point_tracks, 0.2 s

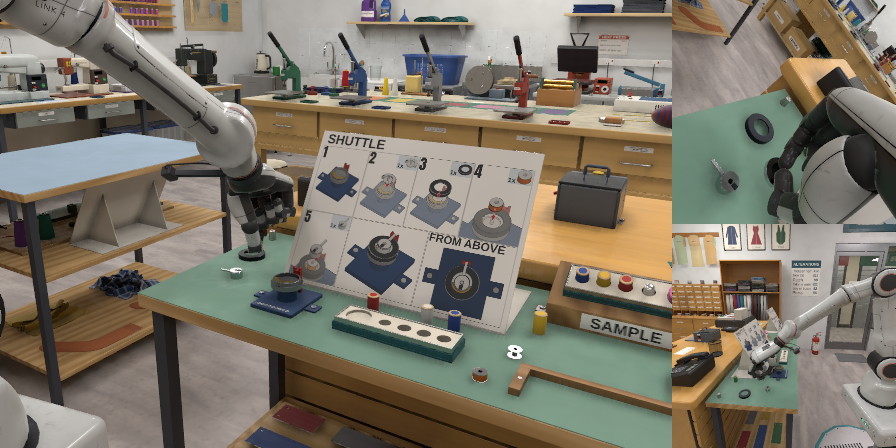R -145 45 1138, 14 91 39, 7 -40 91, 0, tips 24 54 154, 26 77 157, 9 62 95, -14 58 85, -31 57 77. Camera 447, 2 -95 -31
0: (247.4, 188.3, 1.091)
1: (258.8, 248.8, 1.129)
2: (260.7, 244.2, 1.147)
3: (0.024, 0.054, 0.154)
4: (0.026, 0.077, 0.157)
5: (0.009, 0.062, 0.095)
6: (-0.014, 0.058, 0.085)
7: (-0.031, 0.057, 0.077)

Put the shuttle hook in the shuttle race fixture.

0: (251.1, 178.9, 1.076)
1: (259.9, 240.8, 1.114)
2: (263.3, 236.2, 1.132)
3: (0.024, 0.056, 0.153)
4: (0.026, 0.075, 0.156)
5: (0.009, 0.062, 0.096)
7: (-0.030, 0.057, 0.077)
